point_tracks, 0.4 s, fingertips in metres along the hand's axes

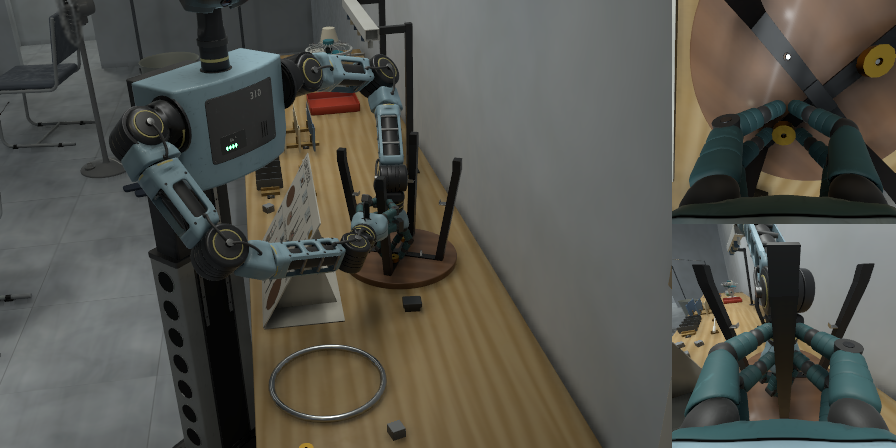R 111 -35 1821, 35 -44 83, 94 11 -33, 15, tips 19 -15 131, 19 16 130, -19 16 130, -19 -16 130. L 141 75 1984, 1 85 53, 89 -25 38, 1, tips 19 11 128, 19 -6 127, -19 -19 131, -19 20 131. Base. Camera 1025, -5 -89 -46
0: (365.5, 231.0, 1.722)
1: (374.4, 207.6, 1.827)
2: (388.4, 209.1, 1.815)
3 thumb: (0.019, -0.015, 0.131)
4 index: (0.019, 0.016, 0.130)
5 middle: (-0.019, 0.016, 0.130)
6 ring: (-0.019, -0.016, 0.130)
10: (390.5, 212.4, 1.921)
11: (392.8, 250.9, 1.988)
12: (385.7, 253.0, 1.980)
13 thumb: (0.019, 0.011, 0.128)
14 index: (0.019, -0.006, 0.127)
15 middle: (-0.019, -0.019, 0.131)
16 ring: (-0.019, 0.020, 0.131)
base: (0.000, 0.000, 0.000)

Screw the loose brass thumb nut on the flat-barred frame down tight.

0: (365.4, 231.2, 1.721)
1: (377.3, 208.1, 1.824)
2: (385.4, 209.0, 1.817)
3 thumb: (0.019, -0.007, 0.127)
4 index: (0.019, 0.004, 0.125)
5 middle: (-0.019, 0.002, 0.125)
6 ring: (-0.019, -0.004, 0.126)
10: (392.9, 212.1, 1.921)
11: (398.9, 252.3, 1.979)
12: (391.9, 250.8, 1.988)
13 thumb: (0.019, 0.006, 0.127)
14 index: (0.019, 0.001, 0.124)
15 middle: (-0.019, 0.001, 0.123)
16 ring: (-0.019, -0.001, 0.123)
